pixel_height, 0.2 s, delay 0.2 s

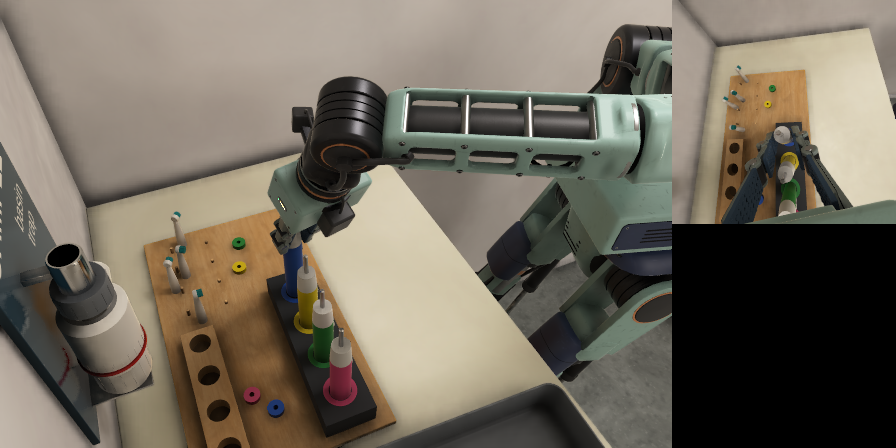R -56 541 511, -25 90 36, 82 -1 57, 26. Base. Camera 721, 0 71 70, 100 0 0

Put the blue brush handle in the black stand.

R294245159500500500490
